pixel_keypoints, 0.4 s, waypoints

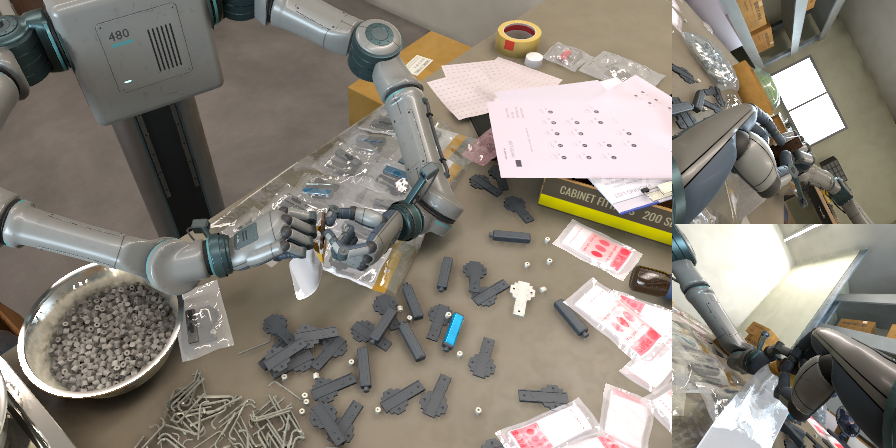R -27 26 902, 84 24 50, 51 -65 -55, 0, tips 17 40 104, 20 51 102, 7 32 70, -8 29 64, -17 31 56. L -22 5 870, -97 -20 -15, 5 -75 66, 0, tips 18 -35 104, 18 -60 105, 7 -33 70, -8 -29 64, -17 -31 57. Camera 1562, -5 -67 -74

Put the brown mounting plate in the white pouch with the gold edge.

R410495501477529501484516501t503512492i503490492m500500500r499500498l500500502 L561525490483499507481513507t500489493i502511494m500500501r499500499l501500500
